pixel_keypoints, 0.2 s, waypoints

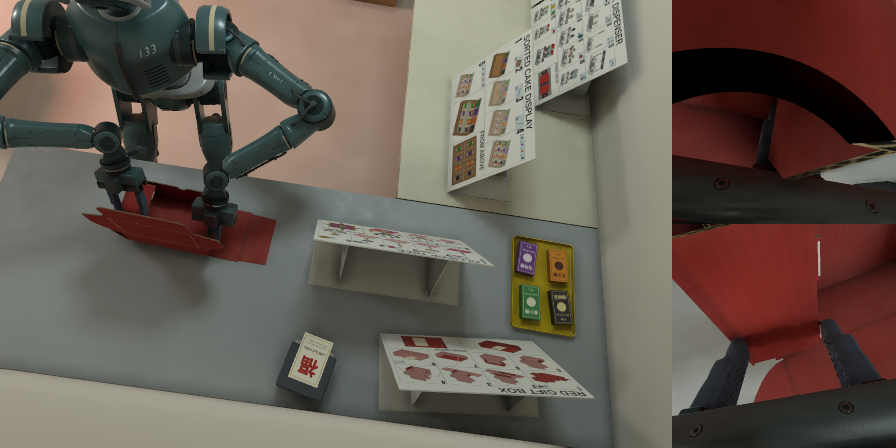R -539 -38 1276, 2 80 60, 98 11 -18, 64. L -336 46 1340, -16 81 57, 98 19 1, 2. Base. Camera 1313, 8 -35 -93

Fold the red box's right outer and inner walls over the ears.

R277412473281470475304474475 L379470505380524505375523505 B500500500
